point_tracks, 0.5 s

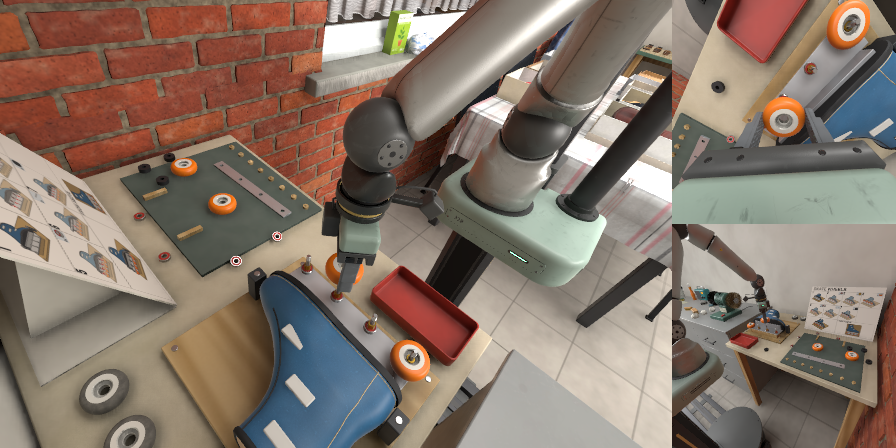R 14 65 504, -14 72 68, -1 69 -72, 57. Base. Camera 526, 14 -71 -69
0: (359.1, 207.0, 0.422)
1: (343.7, 246.8, 0.532)
2: (344.3, 286.5, 0.476)
base: (0.000, 0.000, 0.000)

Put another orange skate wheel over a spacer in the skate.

0: (400.2, 250.5, 0.403)
1: (375.7, 285.5, 0.509)
2: (380.5, 325.2, 0.460)
